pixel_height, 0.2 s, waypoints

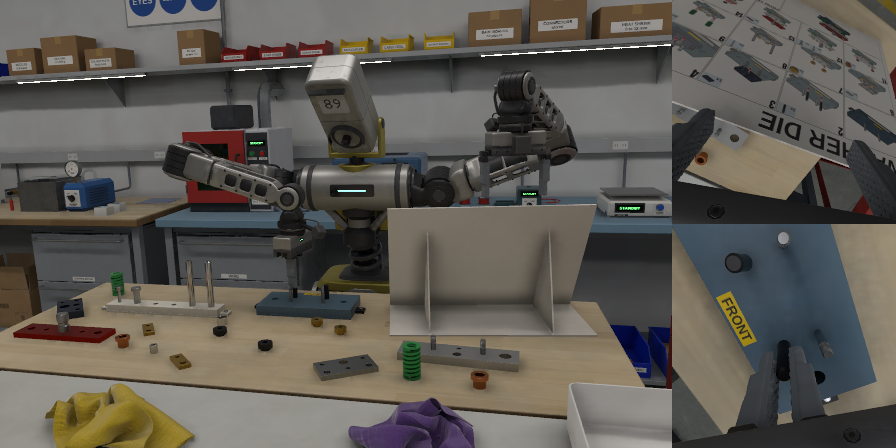R -116 403 1364, 0 100 0, -41 0 -91, 11. L 360 172 1185, 0 100 0, 100 0 8, 110. Base. Camera 467, -1 19 98, 100 4 0

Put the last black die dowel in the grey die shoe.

R294285053500500500489 L513190294500500500500 B500500500
